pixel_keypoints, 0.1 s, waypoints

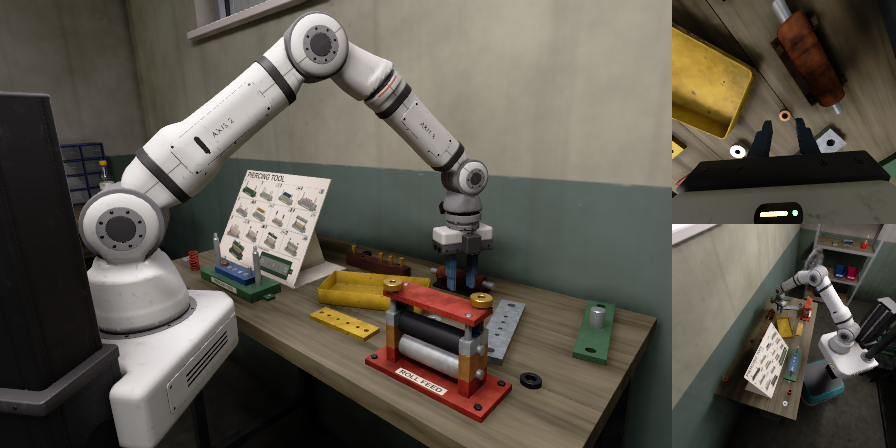R 262 123 871, 5 97 25, 97 -10 22, 33. Base. Camera 402, -5 -97 -25

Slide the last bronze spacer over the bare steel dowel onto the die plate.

R625530514612613515634606514 B500500500
